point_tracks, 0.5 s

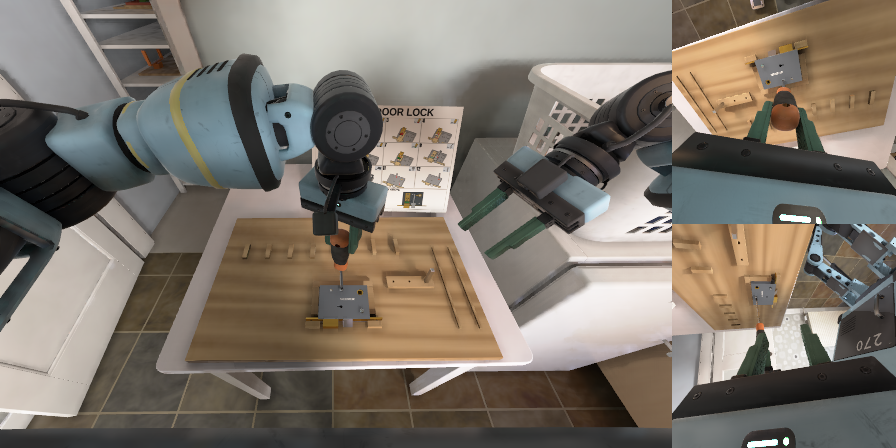R 212 18 349, -63 67 40, 35 70 -63, 46. L 9 28 402, 0 67 74, -89 -33 30, 32. Base. Head 0 48. Camera 1277, 0 -67 -74
0: (562.7, 173.8, 0.301)
1: (464.6, 219.8, 0.370)
2: (497.3, 252.7, 0.329)
10: (341.8, 183.3, 0.312)
11: (326.8, 234.4, 0.410)
12: (354.9, 245.4, 0.394)
base: (0.000, 0.000, 0.000)
head: (-0.001, 0.839)

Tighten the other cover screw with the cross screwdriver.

0: (562.7, 173.4, 0.301)
1: (464.6, 219.4, 0.370)
2: (497.3, 252.3, 0.329)
10: (342.7, 180.7, 0.306)
11: (329.5, 237.0, 0.398)
12: (353.2, 240.2, 0.393)
head: (0.000, 0.838)
